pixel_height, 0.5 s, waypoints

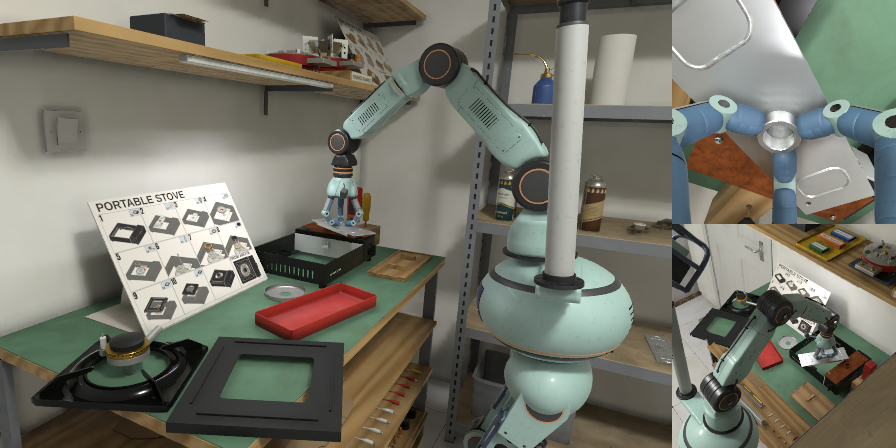R 27 304 1353, 1 100 1, -89 0 46, 24, tips 0 -23 132, 15 9 132, -17 10 132. Base. Camera 443, 1 22 98, 100 -4 0

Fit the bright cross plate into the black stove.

R306238099500442500486t500507497i490495494m510494494
